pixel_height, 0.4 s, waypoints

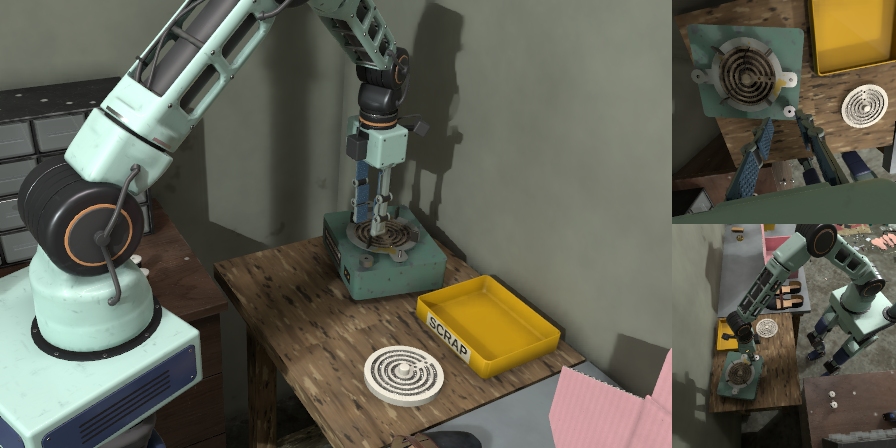R 89 620 1078, 0 100 1, 56 1 -83, 41. Base. Camera 792, 2 51 86, 100 -5 0

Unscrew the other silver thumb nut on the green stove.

R370192184499601501500 B500500500
